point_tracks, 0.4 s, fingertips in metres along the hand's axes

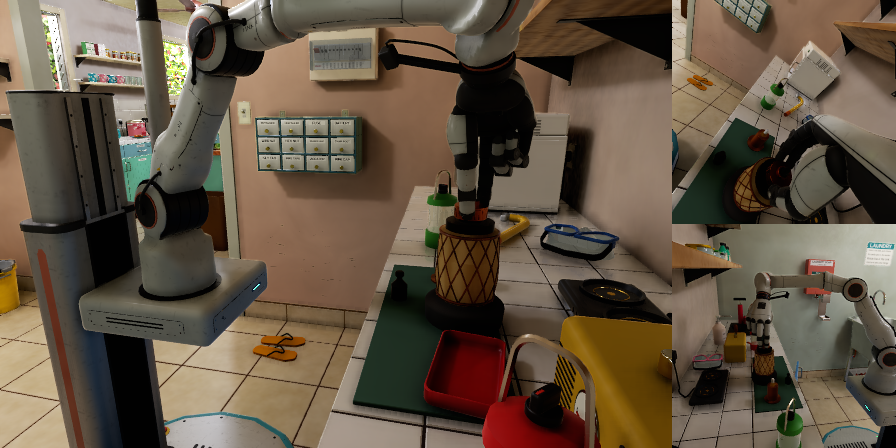R 206 -34 642, 3 97 25, 43 -24 87, 39, tips 22 37 176, 34 97 177, 8 97 178, -14 61 79, -31 60 72. Base. Camera 342, -1 -96 -27
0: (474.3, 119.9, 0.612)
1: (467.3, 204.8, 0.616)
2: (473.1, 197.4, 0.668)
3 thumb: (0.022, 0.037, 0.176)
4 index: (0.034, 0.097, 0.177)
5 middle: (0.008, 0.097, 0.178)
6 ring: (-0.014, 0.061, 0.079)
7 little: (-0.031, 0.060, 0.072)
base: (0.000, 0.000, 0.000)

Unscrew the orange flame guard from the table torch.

0: (476.9, 120.5, 0.611)
1: (472.3, 205.8, 0.614)
2: (469.8, 197.7, 0.670)
3 thumb: (0.022, 0.036, 0.176)
4 index: (0.034, 0.098, 0.178)
5 middle: (0.008, 0.098, 0.178)
7 little: (-0.031, 0.059, 0.072)
